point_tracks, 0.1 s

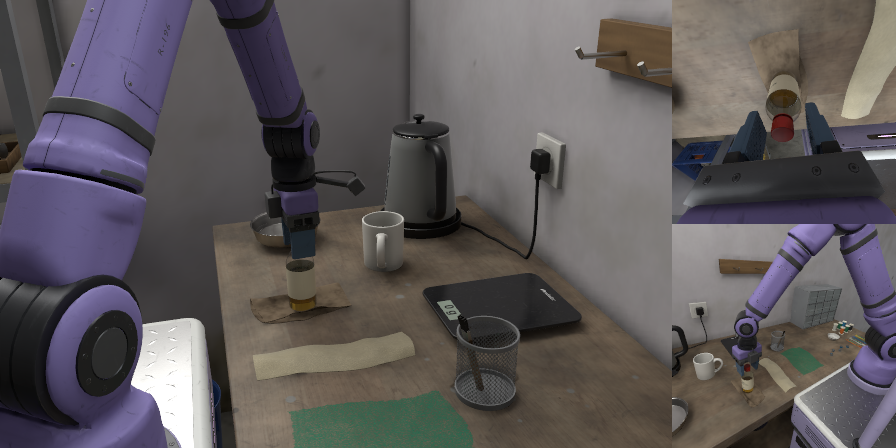R -62 32 1084, 4 92 39, 29 37 -88, 50. Camera 576, -4 -92 -39
0: (292.9, 174.1, 1.036)
1: (293.1, 234.1, 1.115)
2: (303.1, 250.6, 1.053)

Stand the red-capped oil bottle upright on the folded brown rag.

0: (292.2, 168.3, 1.032)
1: (292.2, 228.6, 1.112)
2: (302.6, 245.6, 1.047)
